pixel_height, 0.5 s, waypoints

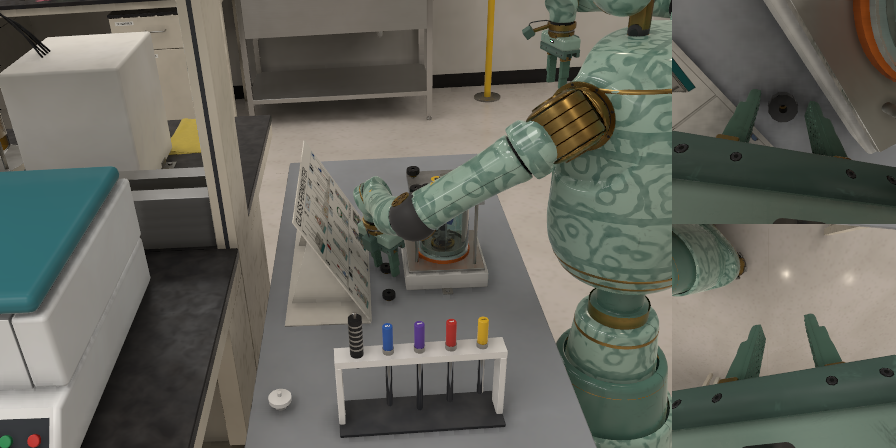R 535 640 1800, 0 100 0, -28 0 96, 44. L 64 964 1460, 13 99 11, 64 0 -77, 50. Base. Camera 982, -3 50 87, 100 6 0

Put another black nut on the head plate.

R556080342 L386265019500500500450 B500500500
